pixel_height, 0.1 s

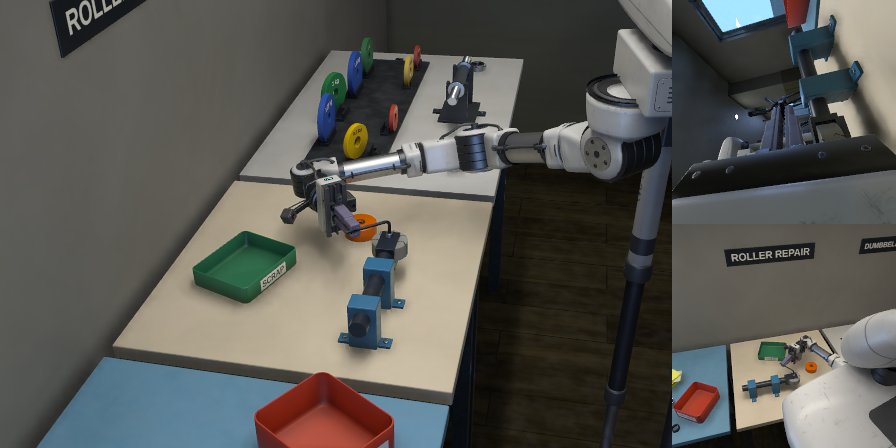R -8 861 1411, 42 0 -91, 0 100 0, 5. Base. Camera 984, -2 52 86, 100 5 0

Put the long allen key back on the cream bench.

R352226125500501500495 B500500500
